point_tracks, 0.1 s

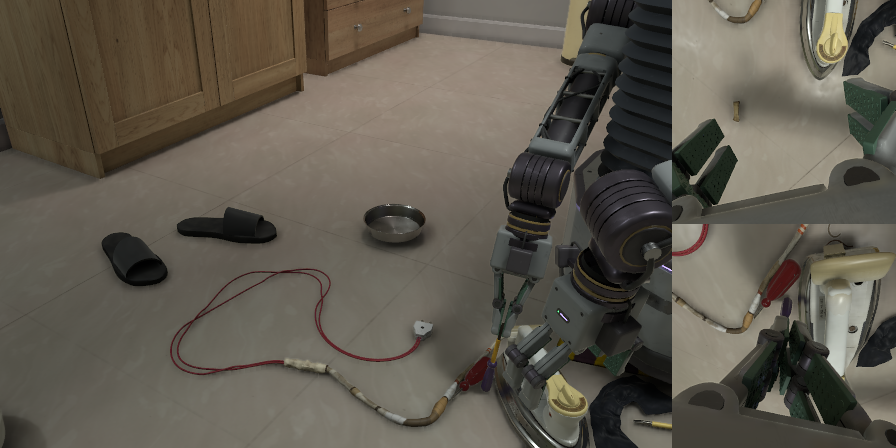R 266 155 980, -17 96 24, 93 24 -28, 4. L 265 177 720, -5 78 62, 91 -22 34, 112. Camera 756, -2 -87 -49
0: (520.7, 248.8, 0.951)
1: (494.8, 318.2, 0.984)
2: (510.0, 322.4, 0.977)
10: (593.3, 302.5, 0.646)
11: (604.8, 357.7, 0.743)
12: (515.7, 392.3, 0.698)

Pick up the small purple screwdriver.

0: (522.6, 247.3, 0.956)
1: (498.0, 316.7, 0.988)
2: (510.8, 320.3, 0.982)
10: (593.1, 302.2, 0.646)
11: (604.7, 357.5, 0.743)
12: (515.7, 392.1, 0.698)
